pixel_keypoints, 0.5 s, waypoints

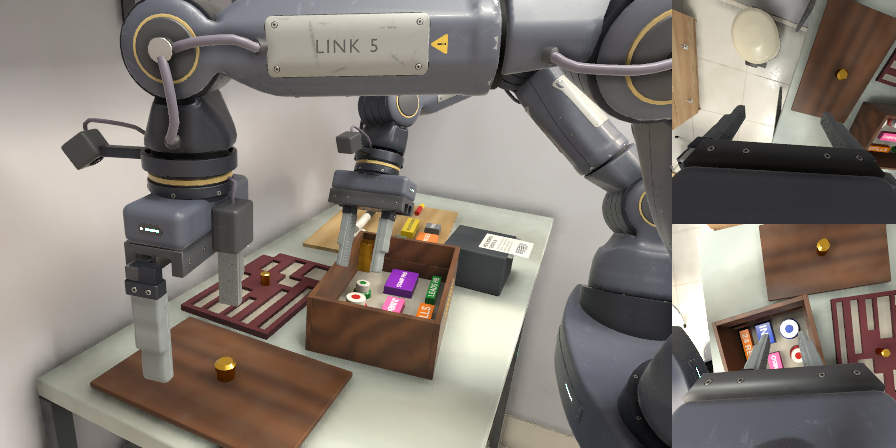R 33 51 709, -19 98 -6, -88 -14 46, 40. L -117 85 437, -5 93 35, 26 -33 91, 110. Base. Camera 416, 5 -93 -35

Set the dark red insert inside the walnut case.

R461401562465524594447509617 L356446500396596500318713500 B500500500
